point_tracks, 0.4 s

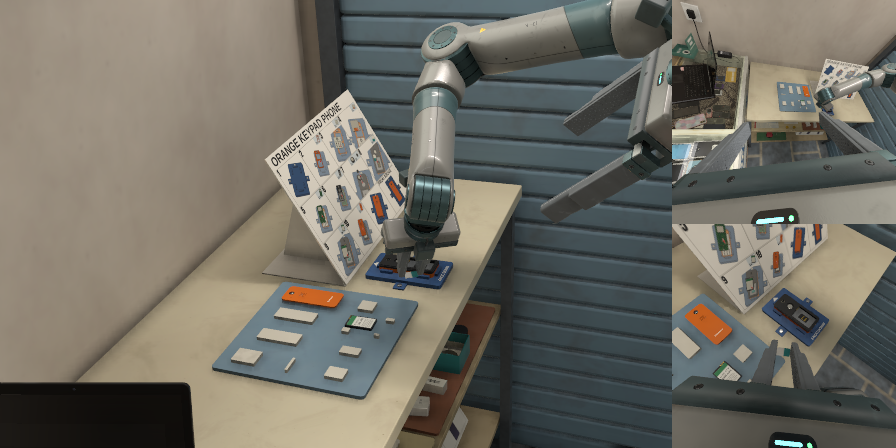R 141 83 1630, -4 48 88, 99 -12 12, 24. L 256 -66 953, -50 40 77, 34 -73 60, 128. Base. Camera 1757, -8 -89 -46
0: (417.8, 237.5, 1.525)
1: (398.2, 268.5, 1.628)
2: (421.0, 265.5, 1.633)
10: (652.1, 109.0, 0.861)
11: (578.1, 119.4, 0.997)
12: (554.6, 211.7, 0.909)
base: (0.000, 0.000, 0.000)

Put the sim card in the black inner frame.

0: (410.4, 218.5, 1.579)
1: (403.9, 254.4, 1.679)
2: (424.6, 255.2, 1.671)
10: (652.0, 108.9, 0.861)
11: (578.0, 119.4, 0.997)
12: (554.6, 211.6, 0.909)
